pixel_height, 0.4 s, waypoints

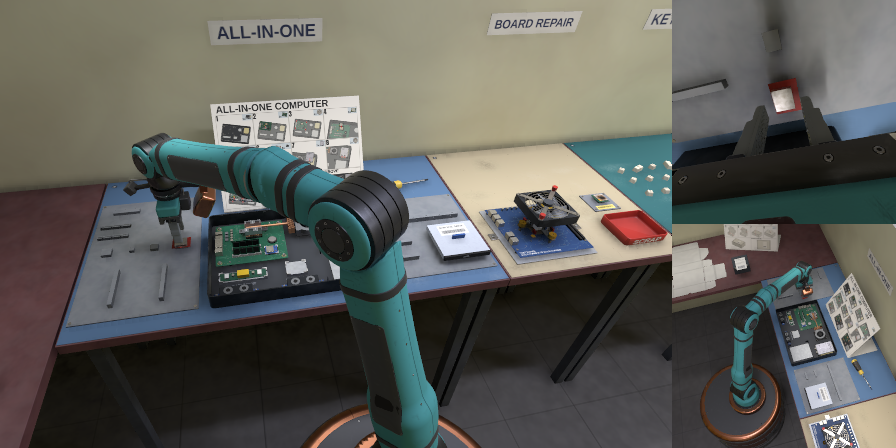R -377 736 811, 0 100 0, -21 0 98, 40. Camera 786, 2 65 76, 100 -3 0

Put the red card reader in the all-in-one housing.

R180239023500500500500
